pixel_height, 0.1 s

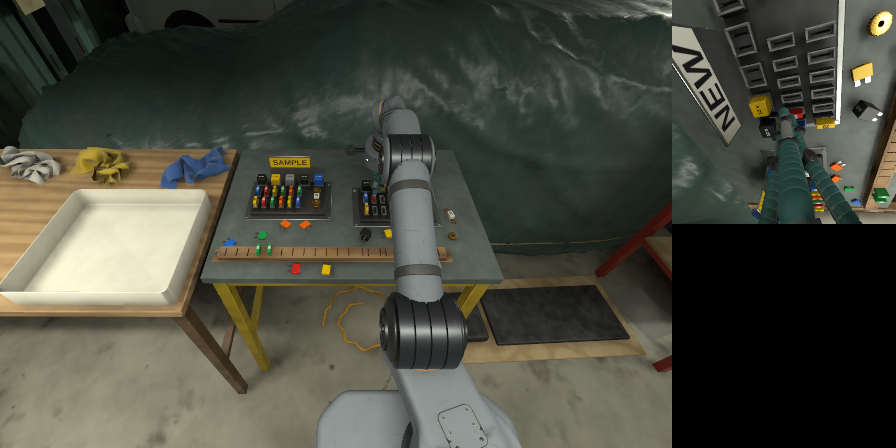R 128 688 755, 0 98 19, 50 17 -85, 2. Base. Head 0 49. Camera 756, 0 75 66, 100 0 0

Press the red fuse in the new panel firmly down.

R375189066498500500499 B500500500
